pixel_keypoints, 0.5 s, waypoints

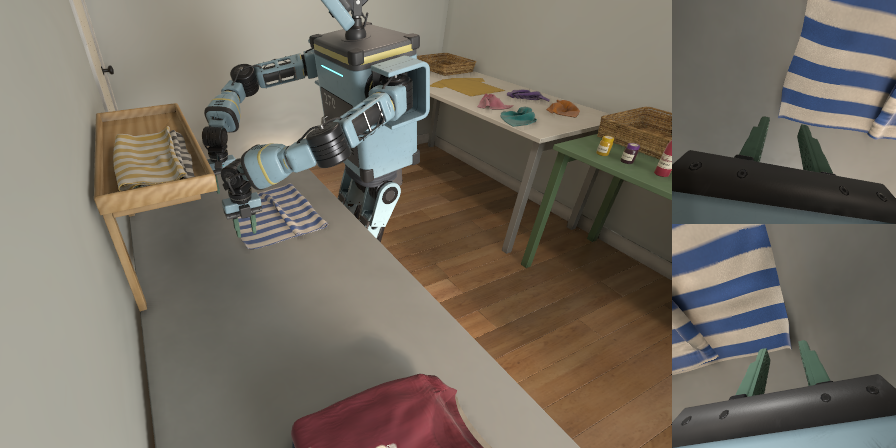R -427 -137 1532, 1 83 56, -89 26 -37, 40. L -290 23 1292, 0 83 56, 90 -25 36, 39. Base. Camera 1611, 0 -83 -56

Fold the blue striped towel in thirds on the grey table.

R383419514395458514381463514 L406480519420523518402530519 B500500500
